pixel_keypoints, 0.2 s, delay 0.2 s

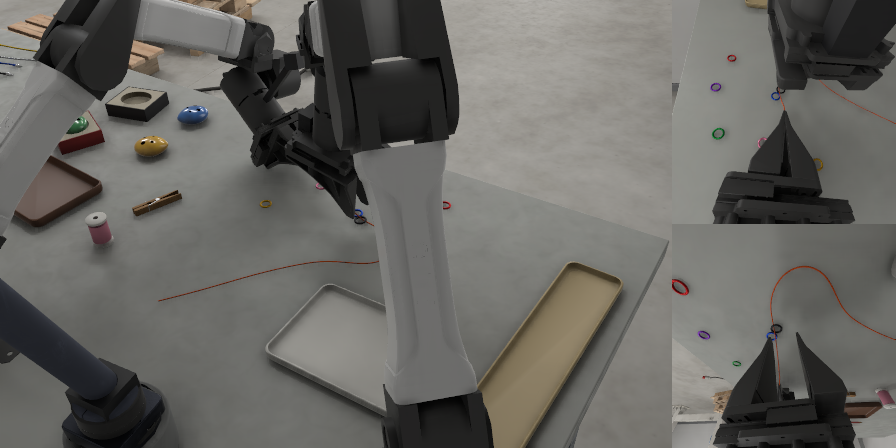R 29 -27 907, -5 69 72, -60 55 -58, 31. L -27 -85 955, 57 80 -18, -77 45 -46, 0. Camera 576, -5 -79 -61

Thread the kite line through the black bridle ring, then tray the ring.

R524367507532457507505483512 L432310500
